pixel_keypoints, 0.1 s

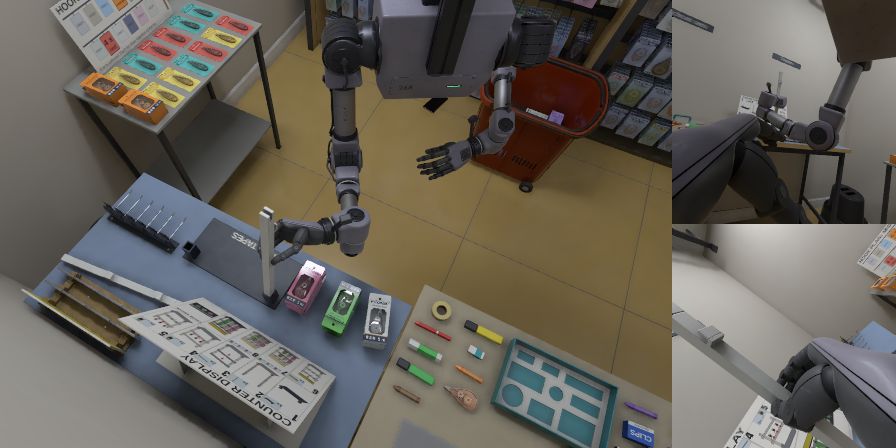R -146 70 892, -55 68 -48, -82 -55 16, 14, tips 15 32 124, 22 61 125, 5 61 125, -12 61 122, -31 61 109. L 282 -212 1276, -88 11 47, 38 -44 81, 96, tips 15 12 123, 26 -105 124, 5 -106 125, -16 -106 122, -40 -102 103. Base. Camera 1072, -1 -48 -88

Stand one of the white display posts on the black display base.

R463491498435550501427543499t505536483i498480492m500491496r500496498l500498500 L626388500 B500500500
